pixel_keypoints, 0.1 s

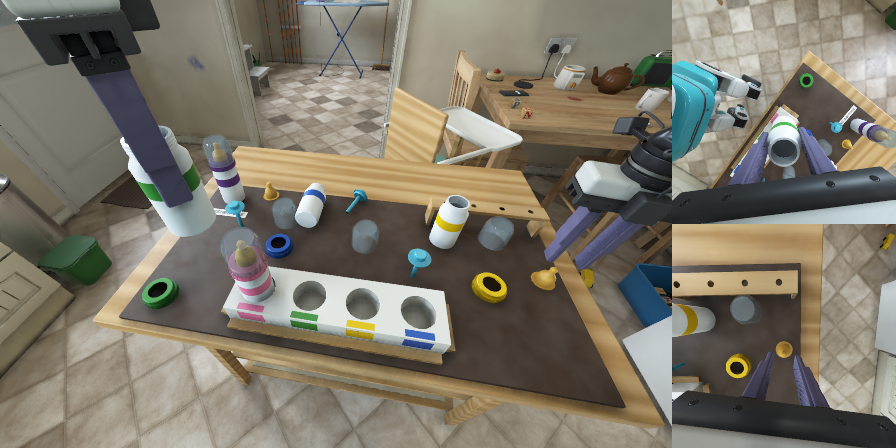R 400 56 451, 0 70 72, 94 23 -23, 36. L -174 -49 272, 0 70 71, -58 -58 57, 53. Base. Head 0 46. Camera 1310, 0 -70 -72

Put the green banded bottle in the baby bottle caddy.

R783469500 L331208477375404470397444500 B500500500
